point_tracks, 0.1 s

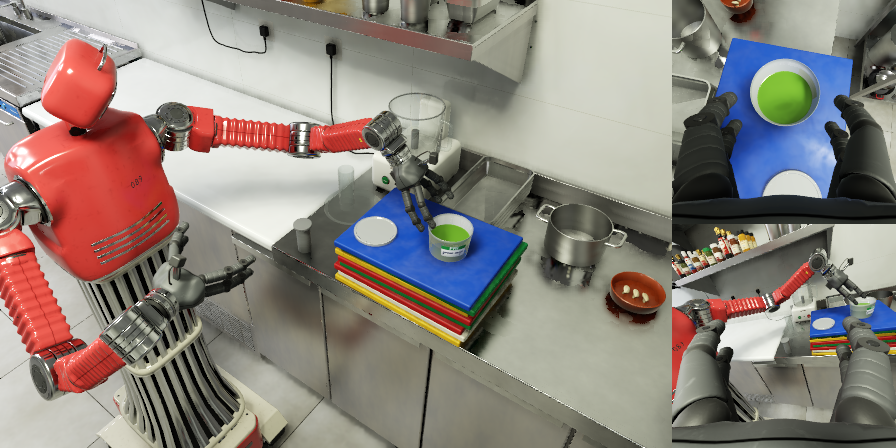R -232 51 1052, 41 -54 74, 89 42 -18, 126, tips 18 -74 147, 18 74 147, -18 74 147, -18 -74 147. L 244 -37 1353, 57 78 27, -47 58 -67, 110, tips 18 65 149, 18 -61 150, -18 -61 150, -18 61 150. Camera 1117, -4 -77 -64
0: (175.4, 289.0, 0.964)
1: (182.4, 233.4, 1.065)
2: (246.9, 266.2, 1.039)
3: (0.018, -0.074, 0.147)
4: (0.018, 0.074, 0.147)
5: (-0.018, 0.074, 0.147)
6: (-0.018, -0.074, 0.147)
10: (407.5, 169.3, 1.321)
11: (424.0, 223.4, 1.309)
12: (442.6, 193.9, 1.396)
13: (0.018, 0.065, 0.149)
14: (0.018, -0.061, 0.150)
15: (-0.018, -0.061, 0.150)
16: (-0.018, 0.061, 0.150)

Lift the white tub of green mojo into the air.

0: (175.5, 289.1, 0.964)
1: (182.4, 233.5, 1.065)
2: (246.9, 266.2, 1.039)
10: (414.8, 180.9, 1.330)
11: (431.0, 235.5, 1.317)
12: (449.9, 203.8, 1.408)
13: (0.018, 0.070, 0.147)
14: (0.018, -0.069, 0.147)
15: (-0.018, -0.069, 0.147)
16: (-0.018, 0.069, 0.147)
